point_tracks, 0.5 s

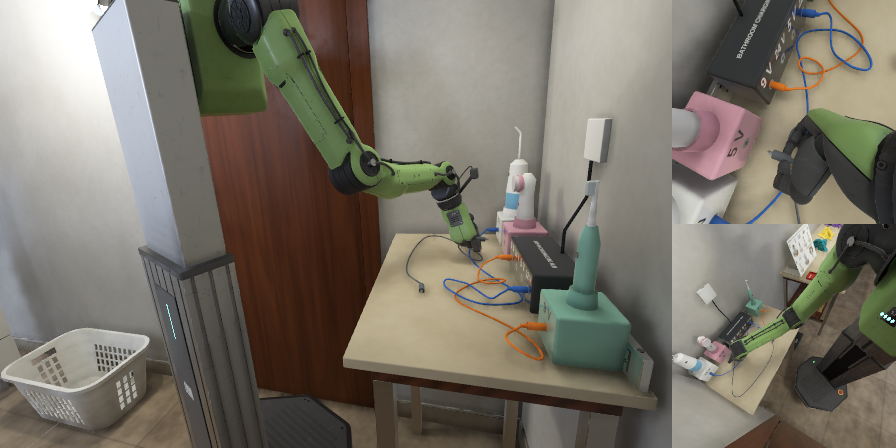R 396 47 931, 64 45 62, -7 85 -53, 1, tips 18 35 106, 18 58 107, 7 45 63, -10 43 55. Base. Camera 373, -9 -96 -27
0: (459.5, 220.4, 0.856)
1: (476.6, 236.4, 0.937)
2: (477.7, 243.2, 0.925)
3: (0.018, 0.035, 0.106)
4: (0.018, 0.058, 0.107)
5: (0.007, 0.045, 0.063)
6: (-0.010, 0.043, 0.055)
base: (0.000, 0.000, 0.000)

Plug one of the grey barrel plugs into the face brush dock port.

0: (461.1, 223.3, 0.860)
1: (478.9, 239.8, 0.938)
2: (479.7, 246.1, 0.928)
3: (0.019, 0.040, 0.103)
4: (0.019, 0.054, 0.105)
